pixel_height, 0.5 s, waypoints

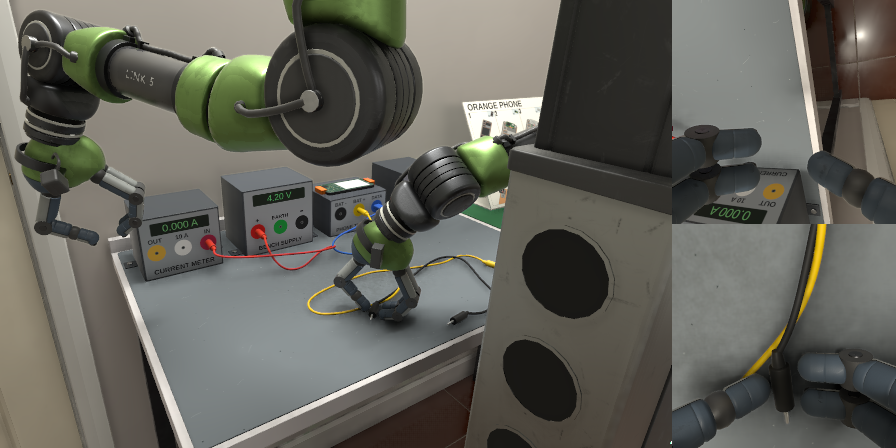R 66 392 592, -5 100 1, 95 5 -31, 16, tips 0 -17 130, 12 16 131, -12 16 130. L -299 249 550, 27 95 17, -92 31 -25, 26, tips 0 22 129, 12 -21 130, -12 -21 131. Base. Camera 392, 1 38 93, 100 -1 0

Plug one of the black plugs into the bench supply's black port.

R375310000500500500501t500500500i500499500m500499500 L111236143500500500501t500500500i500500500m500500500 B500500500
